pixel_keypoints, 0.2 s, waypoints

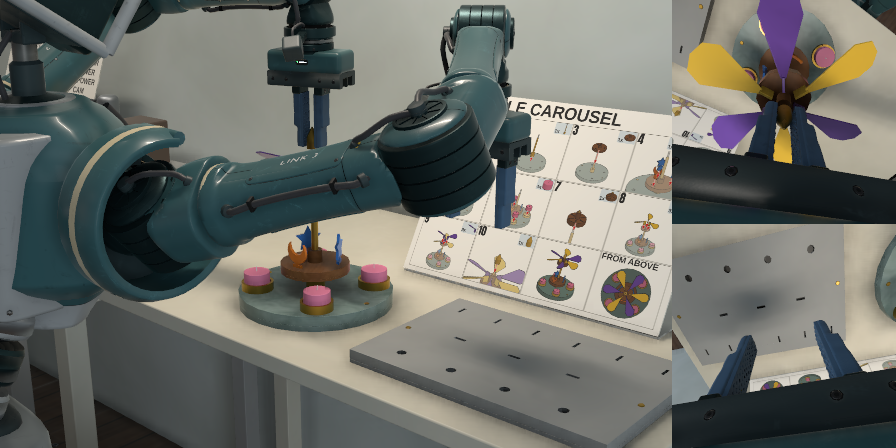R 167 -14 1138, 2 96 29, -74 -18 64, 60. L -33 -119 1328, 1 96 29, -89 -12 44, 15. Base. Camera 496, -1 -96 -29

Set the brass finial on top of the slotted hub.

R642331500668489500612472500 L474245500469376499482377504 B500500500
